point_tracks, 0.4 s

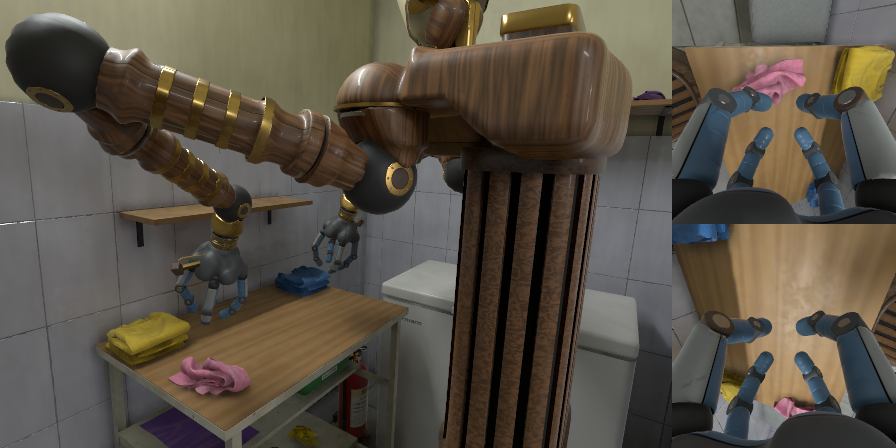R -20 137 1363, -30 88 36, 13 41 -90, 50, tips 0 -35 179, 34 0 179, 0 35 179, -35 0 178. L -305 205 945, -30 88 36, -95 -22 -24, 50, tips 0 35 179, 35 0 179, 0 -35 179, -34 0 179. Base. Camera 592, 3 -98 -17
0: (339.8, 232.3, 1.320)
1: (328.2, 257.6, 1.395)
2: (330.5, 267.8, 1.332)
3: (0.000, -0.035, 0.179)
4: (0.034, 0.000, 0.179)
5: (0.000, 0.035, 0.179)
6: (-0.035, 0.000, 0.178)
10: (217.4, 265.9, 0.902)
11: (192.9, 305.7, 0.937)
12: (222.8, 310.6, 0.954)
13: (0.000, 0.035, 0.179)
14: (0.035, 0.000, 0.179)
15: (0.000, -0.035, 0.179)
16: (-0.034, 0.000, 0.179)
base: (0.000, 0.000, 0.000)

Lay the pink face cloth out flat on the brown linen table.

0: (340.5, 232.5, 1.324)
1: (328.8, 257.8, 1.399)
2: (331.2, 267.9, 1.336)
5: (0.000, 0.035, 0.178)
10: (219.0, 265.0, 0.907)
11: (194.4, 304.6, 0.941)
12: (224.1, 309.6, 0.958)
16: (-0.035, 0.000, 0.179)
base: (0.000, -0.001, -0.001)
